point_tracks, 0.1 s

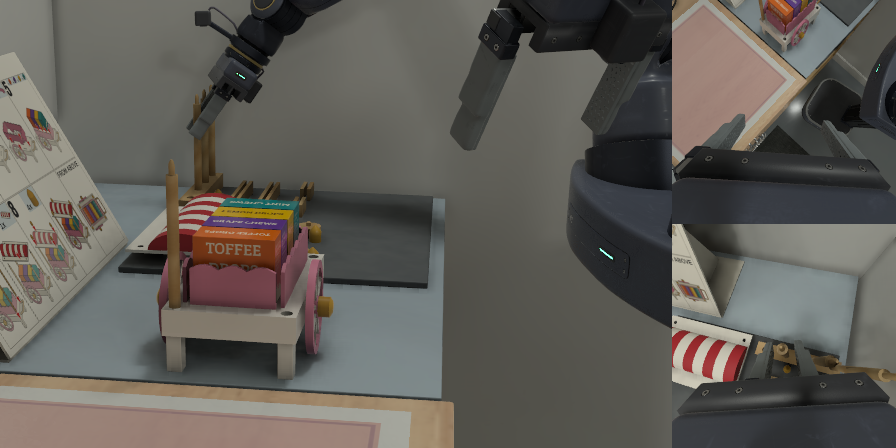R -215 -149 1640, -57 81 10, -22 -27 94, 30. L 138 -71 728, -26 74 62, 85 -13 52, 110. Base. Camera 444, 2 -96 -28
0: (239.9, 62.7, 1.628)
1: (197.7, 129.8, 1.616)
2: (194.4, 123.8, 1.663)
10: (610.3, -36.0, 0.653)
11: (603.7, 112.1, 0.761)
12: (461.7, 127.2, 0.694)
base: (0.000, 0.000, 0.000)

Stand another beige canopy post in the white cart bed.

0: (240.0, 62.7, 1.628)
1: (196.7, 128.0, 1.630)
2: (195.4, 125.6, 1.649)
10: (610.3, -36.0, 0.653)
11: (603.8, 112.0, 0.761)
12: (461.8, 127.2, 0.694)
